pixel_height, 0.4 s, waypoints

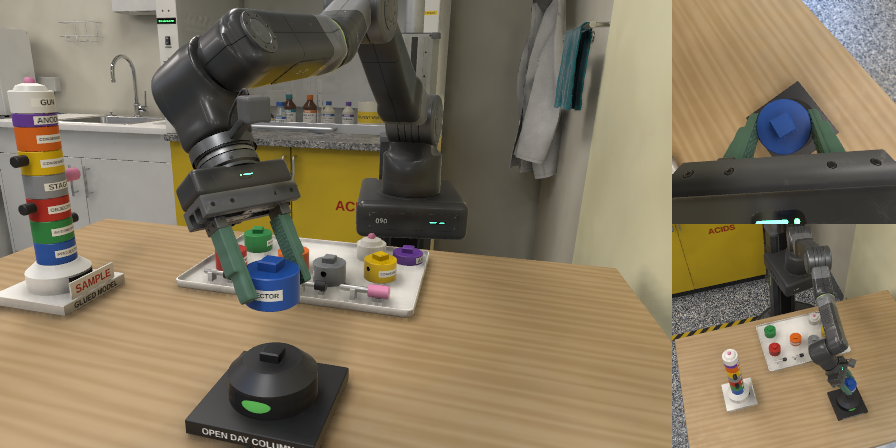R -60 193 450, 39 82 -42, -73 0 -68, 55. Base. Camera 331, 0 28 96, 100 -1 0

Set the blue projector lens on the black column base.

R272322098499491500490 B500500500
